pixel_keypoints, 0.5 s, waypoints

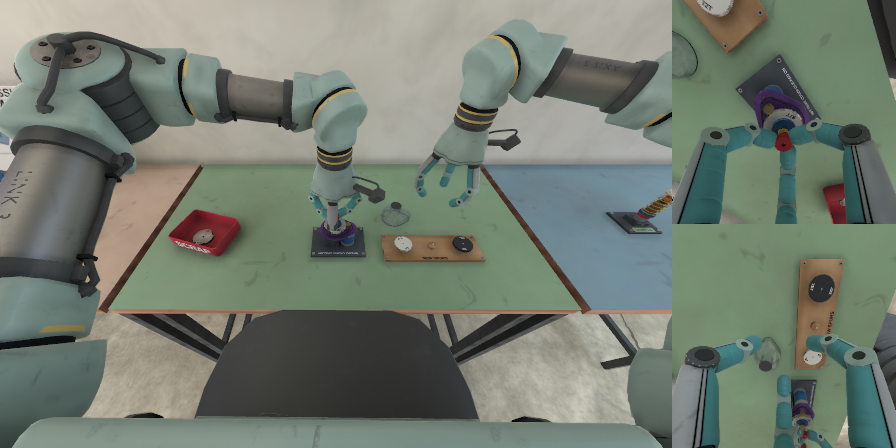R 233 -74 499, 0 67 75, -50 65 -58, 58, tips 0 -37 146, 32 18 147, -32 19 147. L -3 -10 503, 0 67 75, -9 74 -66, 12, tips 0 15 131, 10 -11 131, -13 -2 131. Base. Head 0 48. Camera 454, 0 -66 -75

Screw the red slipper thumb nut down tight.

R626373500607436496599463504t500501500i500500500m501500500 L498426502497497509497487493t500491495i494516491m516497492 B500500500
